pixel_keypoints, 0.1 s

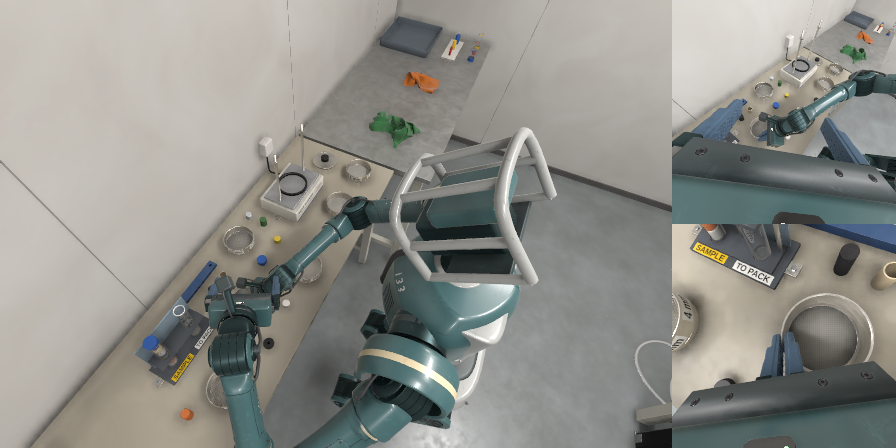R -274 273 1089, -60 59 54, -25 -78 57, 4. L -191 127 756, -12 -38 91, 99 0 13, 110. Base. Camera 1085, 4 -59 -81

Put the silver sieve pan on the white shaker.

R430600493410631496411625491 L404639500 B500500500
